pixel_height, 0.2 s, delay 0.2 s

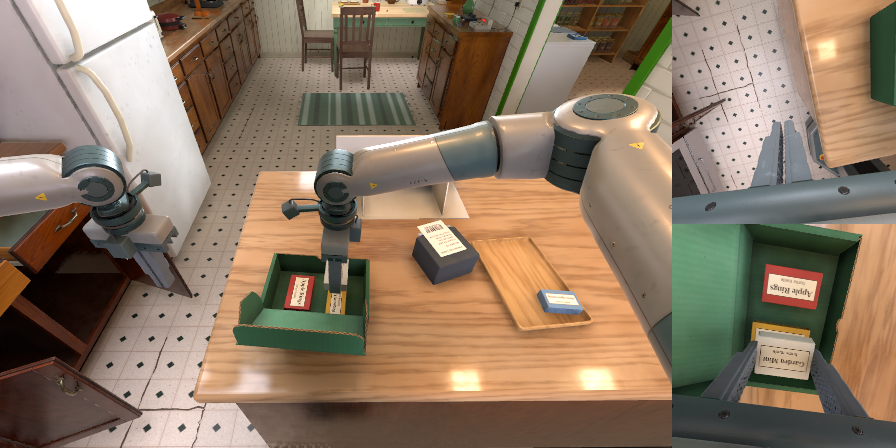R 2 550 406, -1 100 1, 8 -1 100, 69. L -352 519 367, 0 100 0, 100 0 -9, 4. Base. Camera 662, 0 70 71, 100 0 0

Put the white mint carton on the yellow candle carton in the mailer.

R336283068499501499498 L163279142500500500503 B500500500
